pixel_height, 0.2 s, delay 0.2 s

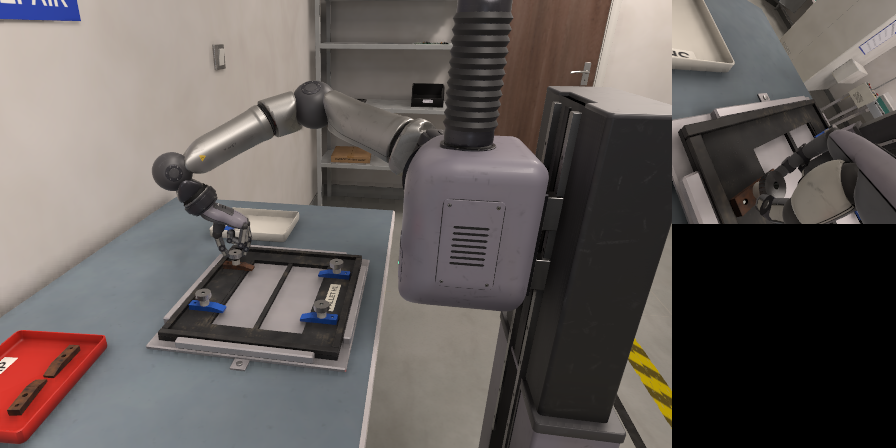R -203 414 817, -1 100 -1, 99 1 17, 11, tips 13 23 104, 12 56 105, 6 38 53, -9 35 47. Base. Camera 458, 0 40 92, 100 0 0

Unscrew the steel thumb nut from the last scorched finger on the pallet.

R233251044500386499489t500505499i501492498m500500501r500500500 B500500500
